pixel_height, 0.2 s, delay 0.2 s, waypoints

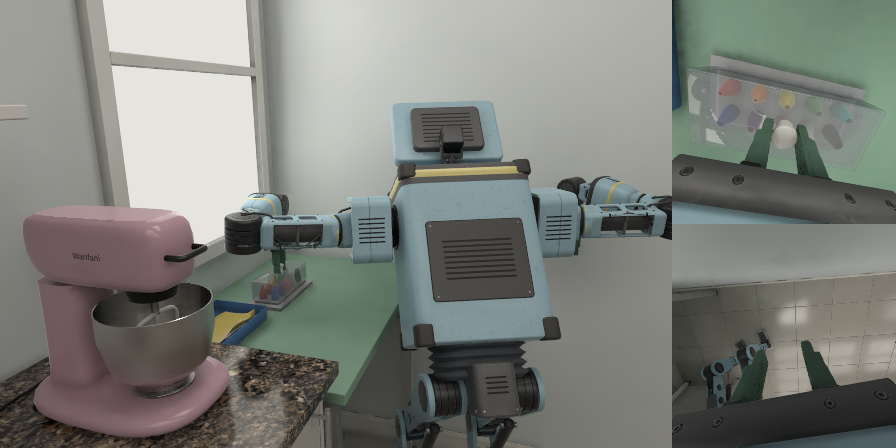R 745 493 1541, 0 100 0, 98 0 -19, 42. L -199 514 1516, 1 100 0, 35 0 94, 27. Base. Camera 609, -1 24 97, 100 3 0

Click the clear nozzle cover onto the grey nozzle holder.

R566250116500500500500 L279270083500500500474 B499500500
